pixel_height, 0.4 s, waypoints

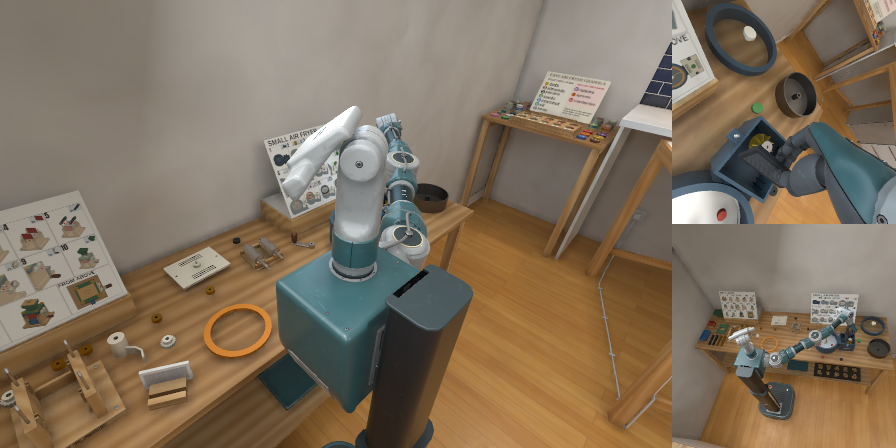R 247 612 1238, -6 92 -39, 66 33 68, 3, tips 14 37 124, 23 55 125, 6 55 125, -10 43 56, -22 42 51. Base. Camera 815, 3 55 83, 100 -5 0

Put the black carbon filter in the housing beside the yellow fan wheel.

R391180199501500500497t501515495i498492497m499492496r500499500l500500500 B500500500
